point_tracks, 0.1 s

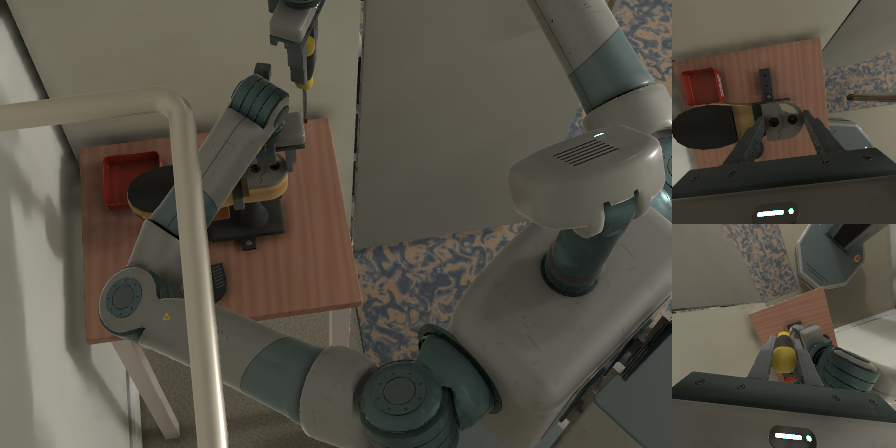R -50 -243 1451, -1 46 89, -34 83 -44, 31. L -121 -99 1633, -4 29 95, 99 -13 8, 70. Base. Camera 1586, 1 -47 -88
0: (300.7, 13.3, 1.345)
1: (308.6, 52.2, 1.462)
2: (296.8, 77.4, 1.440)
10: (262.4, 139.1, 1.518)
11: (290.8, 162.1, 1.636)
12: (239.0, 168.8, 1.629)
base: (0.000, 0.000, 0.000)

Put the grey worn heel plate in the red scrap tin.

0: (300.9, 13.1, 1.344)
1: (305.2, 59.6, 1.455)
2: (300.5, 69.5, 1.447)
10: (256.9, 131.0, 1.507)
11: (282.8, 154.8, 1.625)
12: (236.4, 161.5, 1.618)
